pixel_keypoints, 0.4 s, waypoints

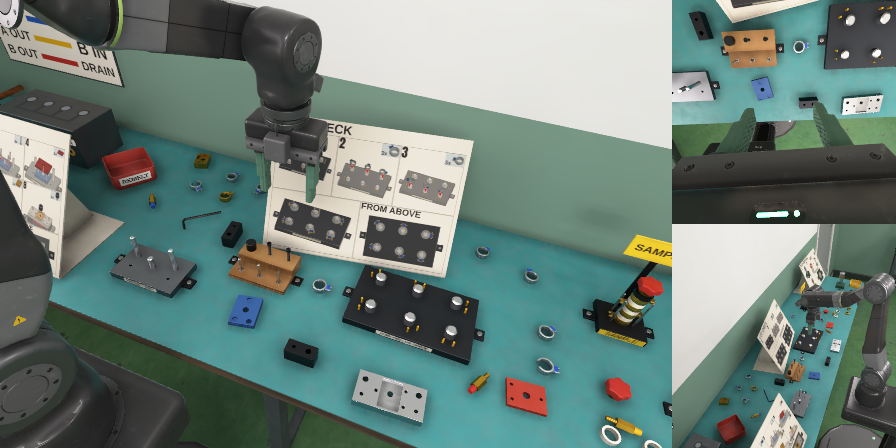R -77 -58 677, -6 74 67, 95 25 -19, 66. Base. Camera 716, 5 -73 -68

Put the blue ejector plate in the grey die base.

R408478619391549599438560612 B500500500
